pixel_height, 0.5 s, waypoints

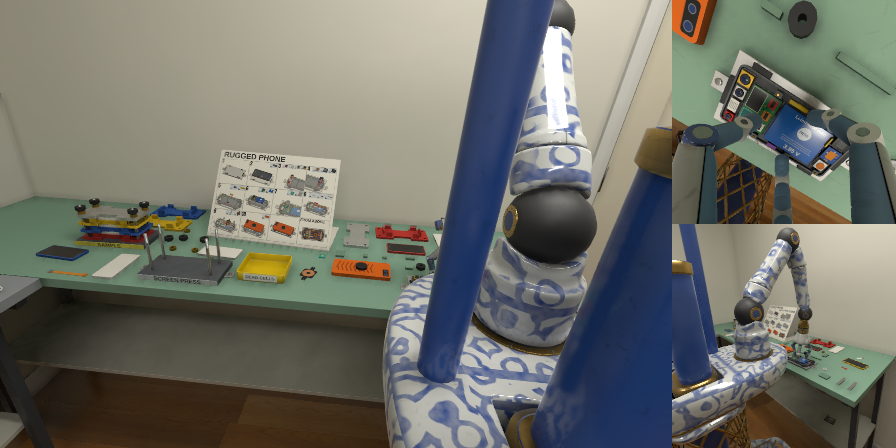R 315 464 740, -16 99 2, 98 16 -6, 59, tips 0 -36 146, 35 17 147, -34 17 147. Base. Camera 504, 2 40 92, 100 -5 0

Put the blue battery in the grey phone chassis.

R452279038499500491462t500514500i485494499m513495500 B500500500
